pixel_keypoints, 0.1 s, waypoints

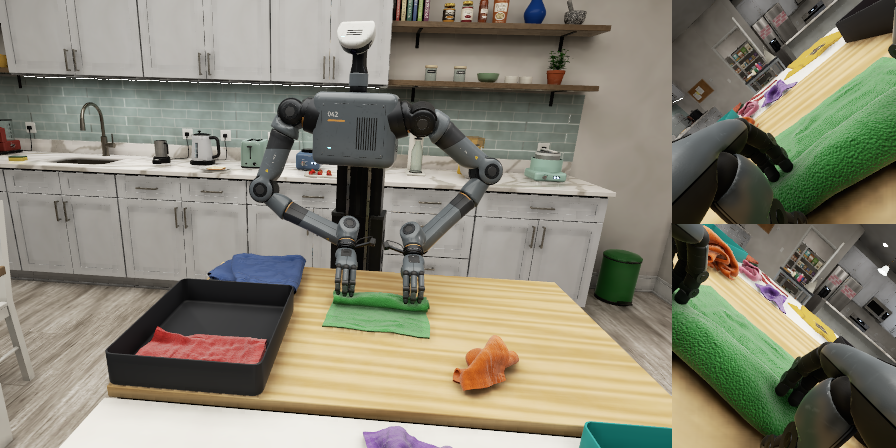R 41 212 1335, -6 100 2, -6 2 -100, 42, tips 17 18 124, 26 76 125, 6 76 125, -15 77 121. L 224 228 1301, -5 100 0, 7 1 100, 42, tips 17 -17 123, 26 -76 125, 6 -76 124, -15 -77 121. Base. Camera 1388, 3 -96 -28

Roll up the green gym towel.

R514541500512595497511599504t500500500i500501500m500501500r500500500 L572551500569606497571610504t500500500i500500500m500500500r500500500 B500500500
